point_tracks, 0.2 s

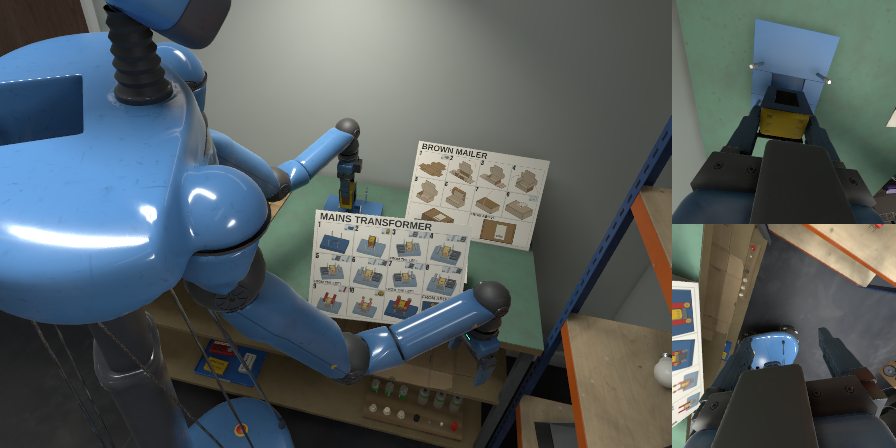R 307 322 1108, -4 76 65, 38 62 -69, 94. L 39 -122 1597, 2 74 68, -24 66 -71, 63. Base. Camera 1936, 4 -76 -65
0: (478.3, 329.3, 1.030)
1: (452.7, 341.4, 1.148)
2: (480.5, 381.2, 1.069)
10: (346.7, 157.4, 1.516)
11: (343.9, 194.5, 1.568)
12: (349.4, 179.6, 1.627)
base: (0.000, 0.000, 0.000)

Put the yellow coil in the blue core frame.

0: (478.0, 329.3, 1.029)
1: (452.4, 341.4, 1.147)
2: (480.2, 381.2, 1.068)
10: (350.5, 157.2, 1.511)
11: (348.4, 193.6, 1.566)
12: (353.0, 180.4, 1.618)
